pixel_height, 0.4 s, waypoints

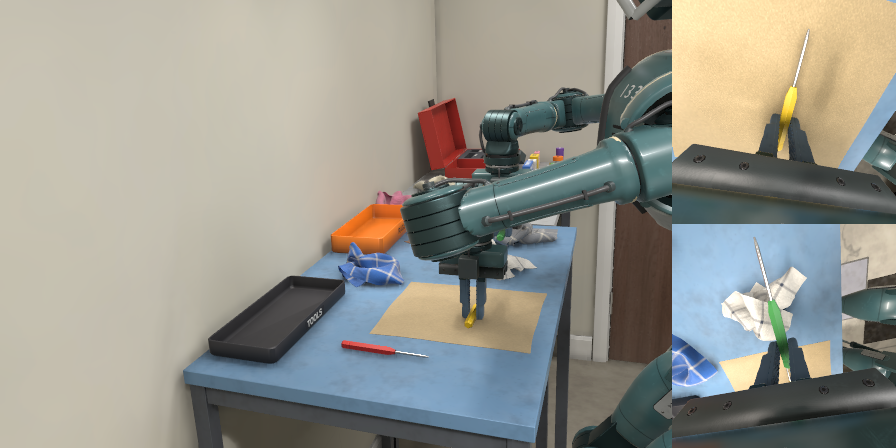R 307 393 1242, 0 100 -1, 92 -1 -39, 14. L 211 484 1061, -1 100 0, 92 1 -40, 14. Base. Camera 499, -2 28 96, 100 7 0

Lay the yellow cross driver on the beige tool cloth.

R501229106500500500497 L472310015500500500516 B500500500
